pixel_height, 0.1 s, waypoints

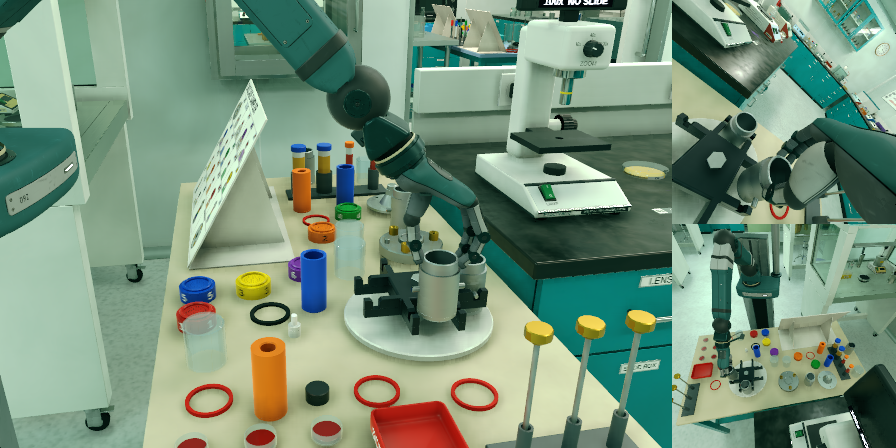R 140 341 711, 0 100 -5, 100 0 0, 39, tips 16 19 124, 21 72 125, 4 74 125. Base. Camera 485, 0 39 92, 100 0 0

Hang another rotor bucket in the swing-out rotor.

R438264128501501500486t501519496i499488497m501494499 B500500500
